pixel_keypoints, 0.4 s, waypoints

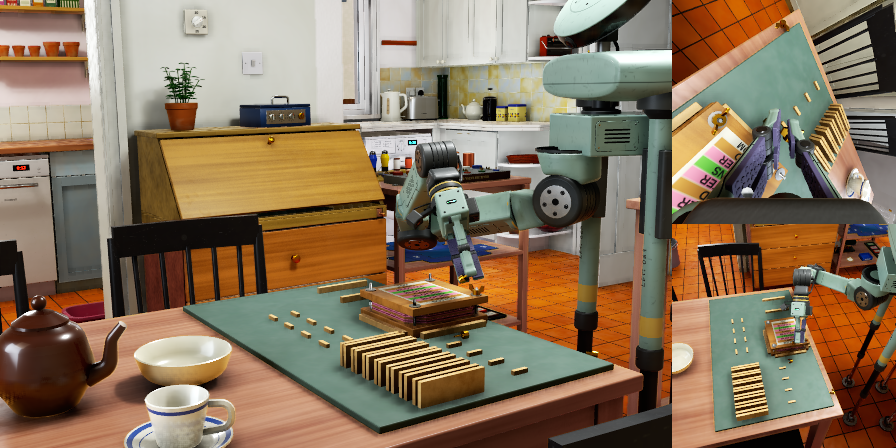R 237 82 1448, 18 84 -51, -15 -49 -86, 8. Base. Camera 1199, -2 -99 -16

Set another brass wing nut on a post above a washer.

R570497571593561553585557562 B500500500
